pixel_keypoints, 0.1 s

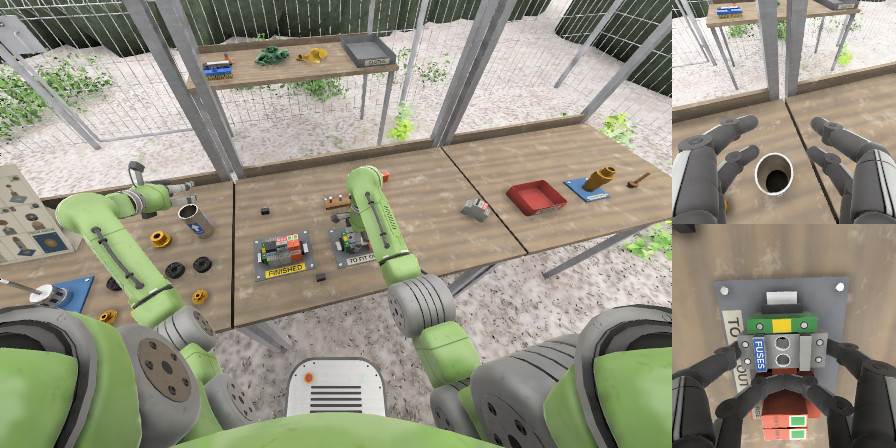R 74 42 785, 0 58 81, -24 -79 57, 76, tips 18 -47 147, 18 45 147, -18 5 138, -18 -5 138. L -467 -103 685, 6 -33 94, 100 8 -4, 54, tips 18 35 147, 18 -35 146, -18 -35 146, -18 35 147. Base. Head 0 54. Camera 711, 0 -58 -81

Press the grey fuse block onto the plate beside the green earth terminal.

R523488512524535515518506504t500558476i500428458m500469477r500531476 L310461500355449501334446500t500500500i500500500m500500500r500501500 B500500500
